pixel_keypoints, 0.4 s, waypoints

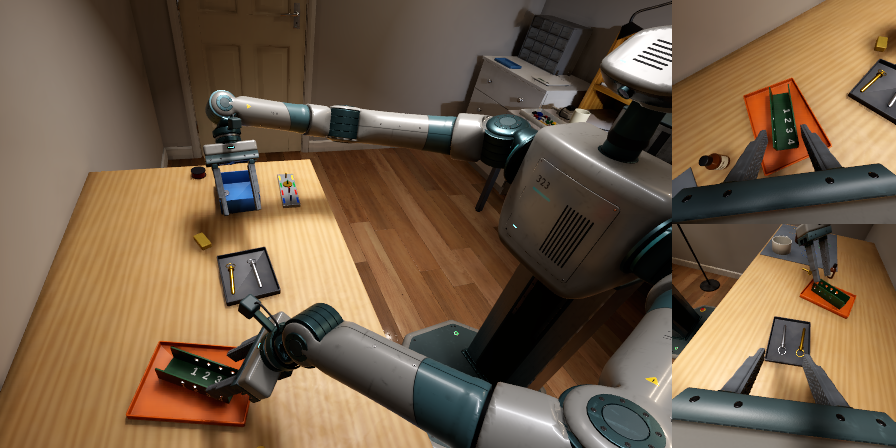R -240 -40 925, 19 98 3, -92 19 -36, 70. L -201 270 659, -66 45 60, 28 -59 76, 61. Camera 1520, 10 -76 -64

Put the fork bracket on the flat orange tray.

R397406500 L437662405413648443379741386
